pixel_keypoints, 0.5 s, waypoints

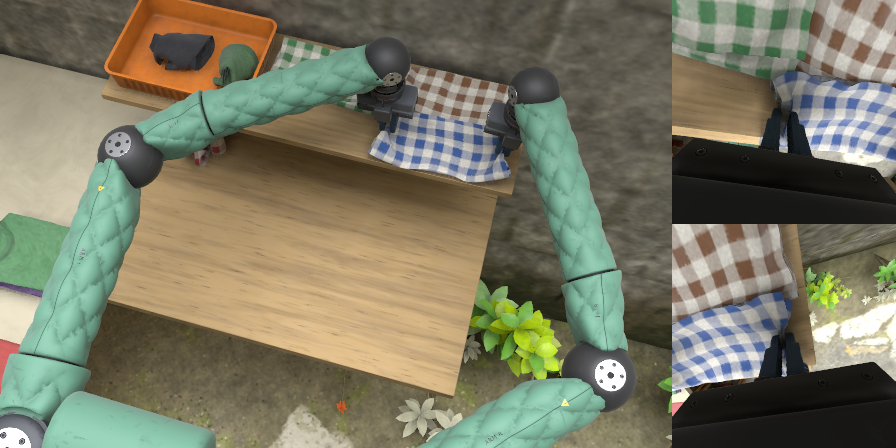R 338 -152 1564, -6 40 92, 96 28 -6, 7. L 107 -203 1589, 8 44 90, 96 22 -19, 11. Base. Camera 1705, 1 -46 -89

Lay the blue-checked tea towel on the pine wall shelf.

R682341501660386501670389501 L550300502556352502545349501 B500500500
